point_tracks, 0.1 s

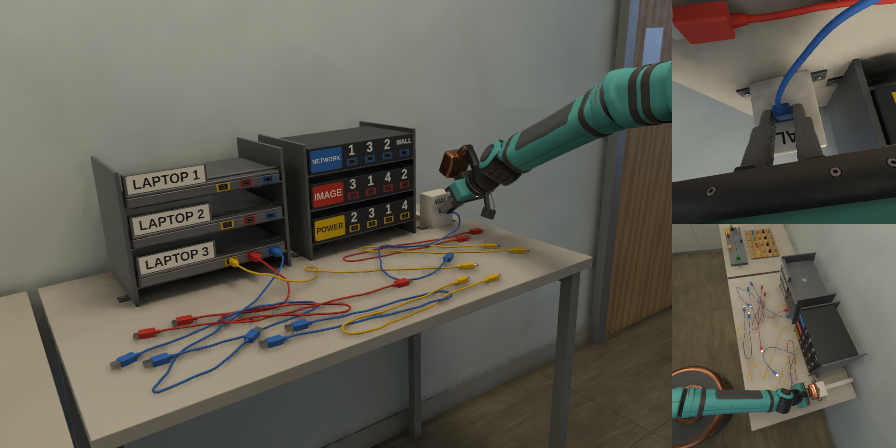R 292 -43 1484, -39 43 82, -84 20 -50, 19. Camera 471, -5 -95 -30
0: (475.0, 183.8, 1.386)
1: (453.5, 204.9, 1.494)
2: (442.2, 207.7, 1.474)

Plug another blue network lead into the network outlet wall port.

0: (475.4, 183.8, 1.385)
1: (455.4, 204.6, 1.496)
2: (440.6, 208.3, 1.469)
